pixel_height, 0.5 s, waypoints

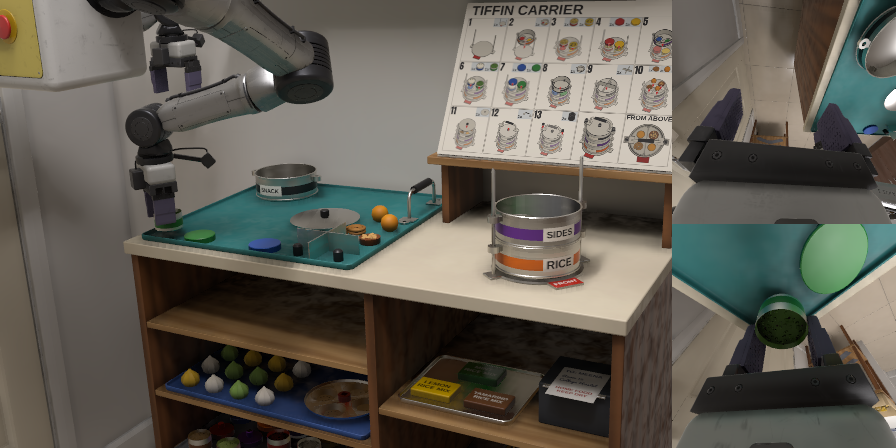R -362 480 1683, 0 100 1, 41 0 -91, 53. L -371 293 2042, 0 100 0, 80 0 -60, 94. Base. Camera 532, -2 29 96, 100 5 0

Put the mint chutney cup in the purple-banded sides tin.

R227191097500503500494 L176087238 B500500500
